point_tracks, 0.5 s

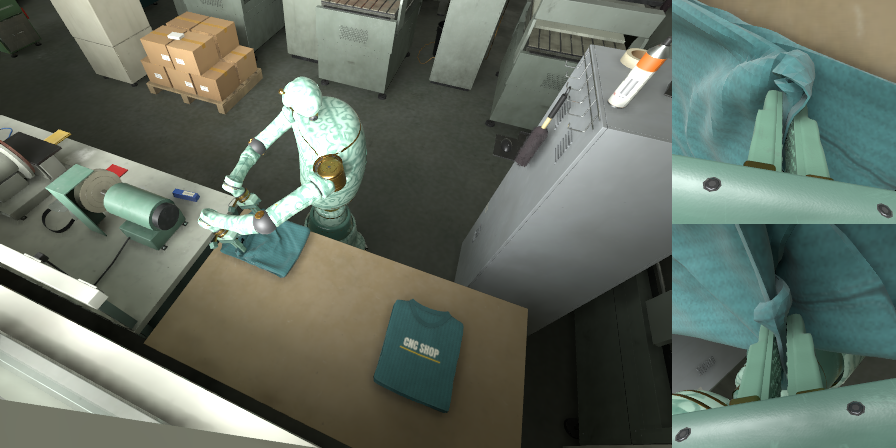R -366 -41 1537, 49 66 57, -79 5 62, 7. L -424 114 1426, 49 65 58, -79 5 61, 5. Base. Camera 1283, 2 -58 -81
0: (244.3, 197.2, 1.468)
1: (262.0, 214.4, 1.529)
2: (258.5, 214.7, 1.545)
10: (223.2, 231.3, 1.357)
11: (240.0, 248.1, 1.434)
12: (243.3, 248.0, 1.419)
base: (0.000, 0.000, 0.000)

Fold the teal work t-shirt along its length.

0: (249.2, 203.0, 1.448)
1: (267.6, 219.3, 1.511)
2: (263.8, 219.9, 1.527)
10: (230.9, 238.8, 1.335)
11: (248.2, 254.7, 1.413)
12: (251.7, 254.4, 1.399)
base: (0.012, -0.012, -0.072)
